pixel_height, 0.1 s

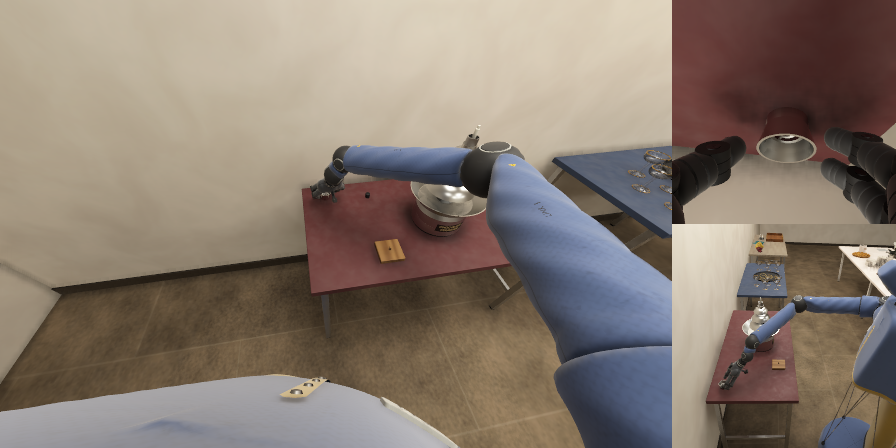R -49 717 856, -16 80 58, -96 0 -26, 68, tips 0 -46 177, 15 45 178, -15 45 178. Base. Camera 767, 0 74 67, 100 0 0

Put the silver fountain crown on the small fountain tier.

R325192034500500500489t500504499i500496499m500496499 B500500500
